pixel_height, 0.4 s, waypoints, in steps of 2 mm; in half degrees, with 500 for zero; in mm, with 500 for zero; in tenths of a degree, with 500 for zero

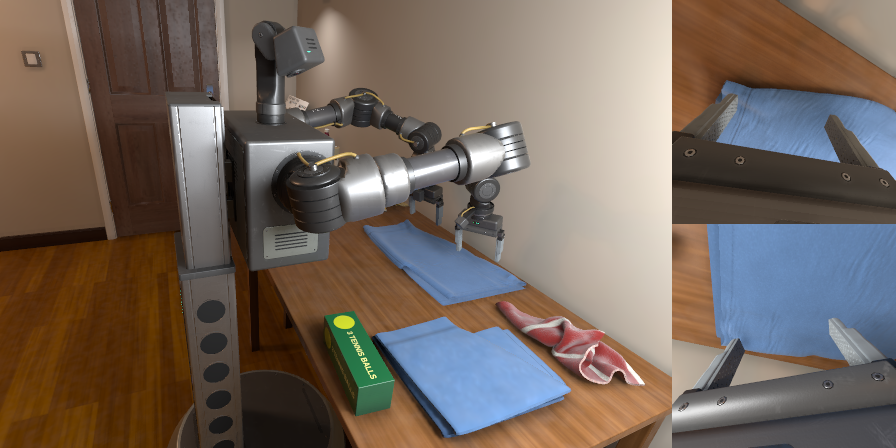R 446 515 1011, 17 98 6, -76 9 64, 104. L 344 514 1263, 17 98 13, 62 0 -79, 107. Base. Camera 1353, 2 41 91, 100 -6 0

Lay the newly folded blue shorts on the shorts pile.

R468250426492458494496 L425211428501504499492 B500500500
